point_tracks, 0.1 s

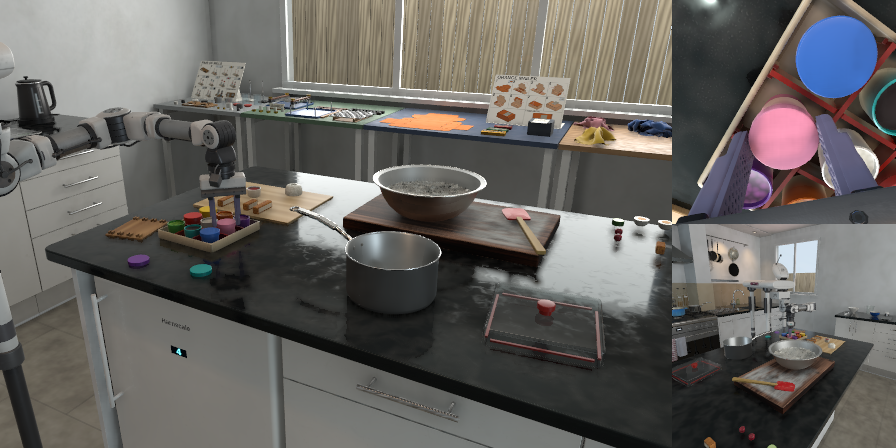R -285 -9 1449, 1 94 35, -97 9 -21, 48. Base. Camera 557, 0 -93 -36
0: (221.2, 174.8, 1.406)
1: (238.3, 218.4, 1.456)
2: (211.7, 220.8, 1.441)
base: (0.000, 0.000, 0.000)

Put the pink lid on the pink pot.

0: (221.2, 175.2, 1.404)
1: (236.4, 219.0, 1.453)
2: (213.6, 221.1, 1.440)
